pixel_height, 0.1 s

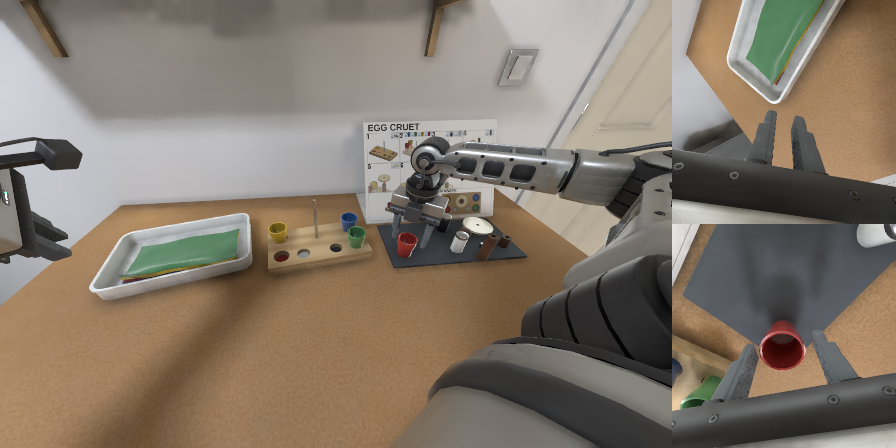R 183 369 423, 0 100 0, 85 0 -53, 61. L -389 211 228, -29 87 41, 50 50 -71, 18. Base. Head -35 38. Camera 432, 0 61 79, 100 0 0

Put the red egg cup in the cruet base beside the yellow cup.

R408239053500500500500 L053243221 B500500500
